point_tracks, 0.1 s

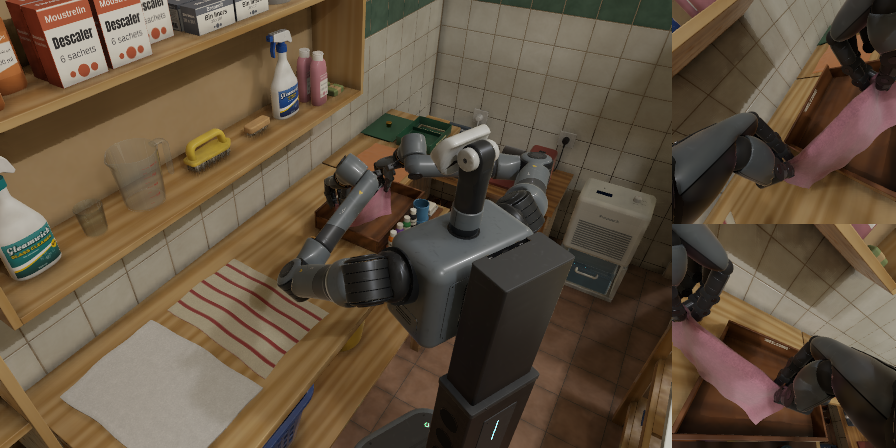R 159 -125 1690, 0 78 62, -57 -51 64, 0, tips 15 36 124, 24 53 125, 6 53 125, -14 42 56. L 13 -67 1622, -1 78 62, 41 57 -71, 0, tips 16 -38 124, 24 -55 126, 6 -54 125, -13 -48 121. Base. Camera 1969, 0 -78 -62
0: (384.6, 154.4, 1.615)
1: (384.4, 186.9, 1.683)
2: (380.5, 184.1, 1.696)
3: (0.015, 0.036, 0.124)
4: (0.024, 0.053, 0.125)
5: (0.006, 0.053, 0.125)
6: (-0.014, 0.042, 0.056)
10: (339.4, 170.4, 1.547)
11: (340.3, 203.8, 1.614)
12: (337.7, 200.4, 1.629)
13: (0.016, -0.038, 0.124)
14: (0.024, -0.055, 0.126)
15: (0.006, -0.054, 0.125)
16: (-0.013, -0.048, 0.121)
base: (0.000, 0.000, 0.000)

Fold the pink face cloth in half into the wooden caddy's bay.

0: (384.0, 154.4, 1.614)
1: (383.8, 186.8, 1.682)
2: (380.0, 184.1, 1.695)
3: (0.019, 0.061, 0.114)
4: (0.023, 0.039, 0.120)
5: (0.006, 0.043, 0.119)
6: (-0.013, 0.042, 0.057)
10: (338.6, 170.6, 1.546)
11: (339.6, 203.9, 1.614)
12: (337.0, 200.6, 1.628)
13: (0.019, -0.062, 0.115)
14: (0.023, -0.039, 0.119)
15: (0.006, -0.046, 0.121)
16: (-0.012, -0.049, 0.121)
base: (0.000, 0.000, -0.017)
